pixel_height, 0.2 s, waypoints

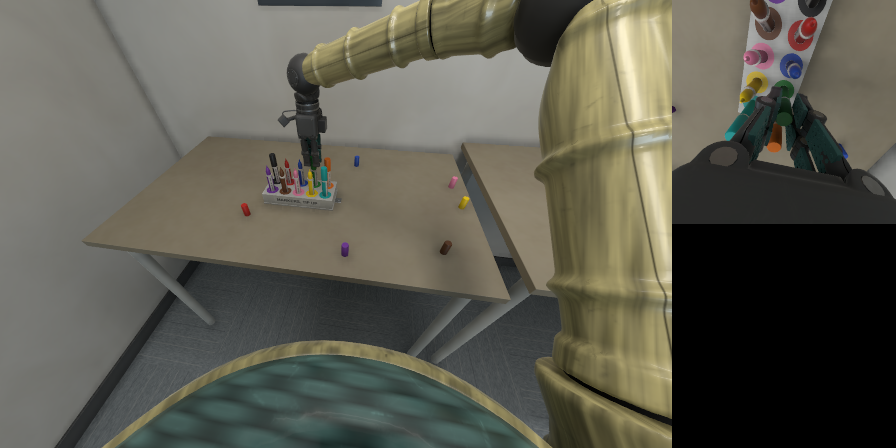R -75 376 649, 1 100 0, 15 0 99, 17. Base. Camera 518, 0 72 69, 100 0 0

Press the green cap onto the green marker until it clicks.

R312161133500500500483 B500500500
